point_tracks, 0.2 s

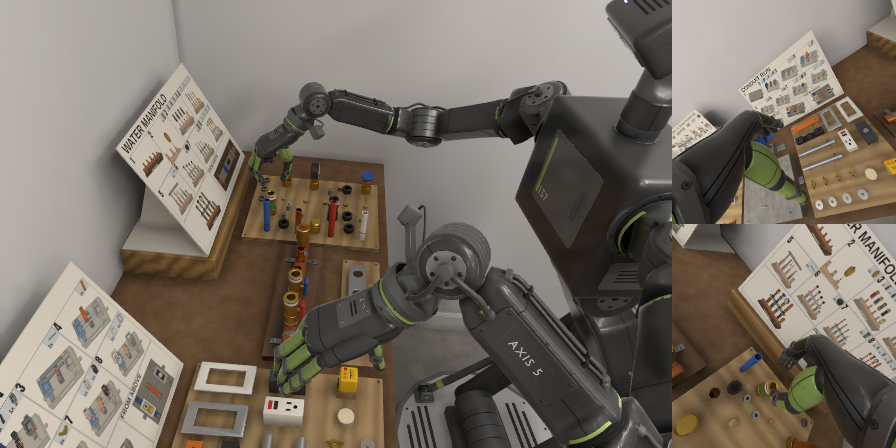R -158 -115 1222, -7 76 64, -96 13 -26, 39, tips 15 20 124, 24 74 125, 6 74 126, -10 40 66, -21 39 59. L -4 174 608, -8 77 64, 99 1 11, 96, tips 15 12 123, 21 -106 124, 4 -106 125, -13 -107 122, -28 -104 102. Base. Camera 1635, 8 -77 -64
0: (270.7, 134.5, 1.145)
1: (283.1, 175.6, 1.229)
2: (259.6, 178.1, 1.214)
3: (0.015, 0.020, 0.124)
4: (0.024, 0.074, 0.125)
5: (0.006, 0.074, 0.126)
6: (-0.010, 0.040, 0.066)
7: (-0.021, 0.039, 0.059)
10: (339.6, 299.0, 0.532)
11: (377.8, 362.5, 0.615)
12: (284.7, 364.9, 0.602)
13: (0.015, 0.012, 0.123)
14: (0.021, -0.106, 0.124)
15: (0.004, -0.106, 0.125)
16: (-0.013, -0.107, 0.122)
17: (-0.028, -0.104, 0.102)
base: (0.000, 0.000, 0.000)

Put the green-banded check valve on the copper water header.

0: (269.6, 137.7, 1.171)
1: (281.8, 177.9, 1.255)
2: (258.7, 180.0, 1.241)
3: (0.015, 0.020, 0.125)
4: (0.024, 0.073, 0.125)
5: (0.006, 0.074, 0.125)
6: (-0.010, 0.041, 0.066)
10: (339.3, 299.2, 0.532)
11: (377.5, 362.6, 0.615)
12: (284.5, 365.0, 0.602)
